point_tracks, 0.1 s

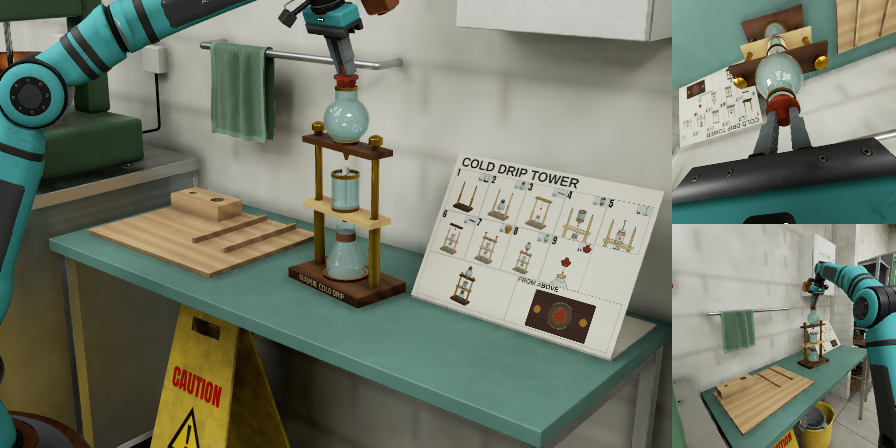R 18 -297 1686, 26 82 50, -64 -24 73, 16. Camera 1466, 0 -95 -31
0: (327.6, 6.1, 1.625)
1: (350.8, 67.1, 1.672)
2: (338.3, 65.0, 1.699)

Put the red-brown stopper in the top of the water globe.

0: (328.1, 16.2, 1.631)
1: (348.3, 76.2, 1.684)
2: (341.4, 74.9, 1.699)
